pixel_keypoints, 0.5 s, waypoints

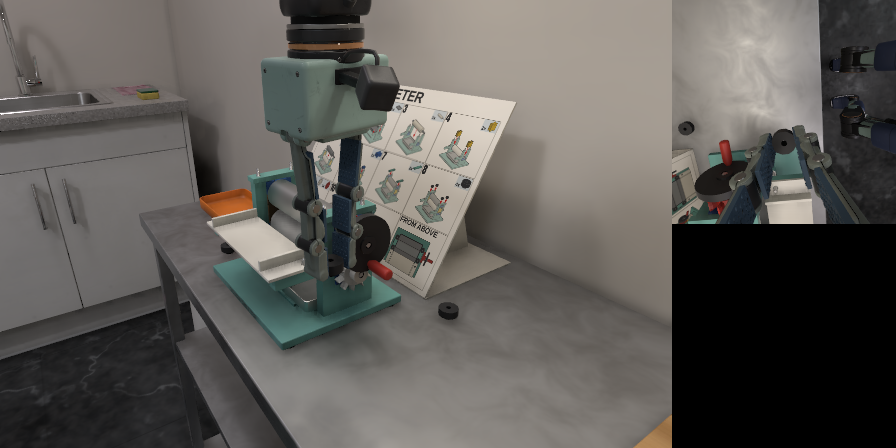R -6 27 460, 1 91 41, -73 29 -62, 24. Base. Camera 1171, -2 -92 -40

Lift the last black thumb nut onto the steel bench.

R500516587511669544493665612 B500500500
